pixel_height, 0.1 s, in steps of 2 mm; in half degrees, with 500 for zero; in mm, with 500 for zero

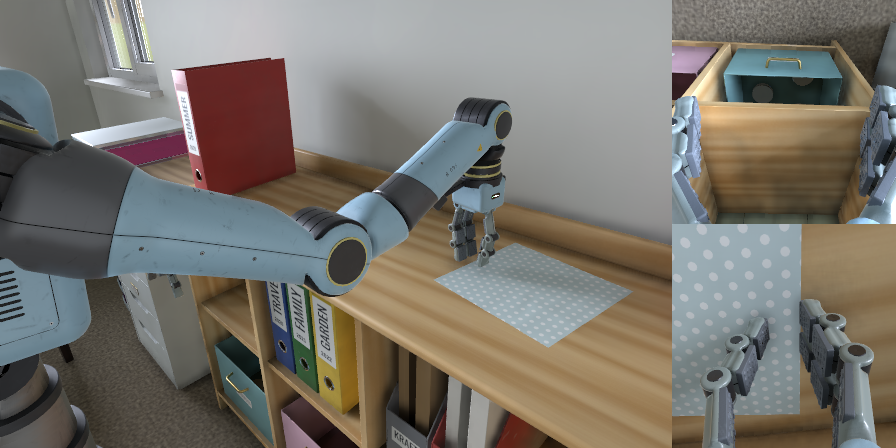R 212 384 668, 2 100 0, -54 0 84, 24. L -441 562 913, 0 100 0, -67 0 75, 104. Camera 1200, -3 42 91, 100 6 0

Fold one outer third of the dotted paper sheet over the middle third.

R473261402499500501500 L167286319
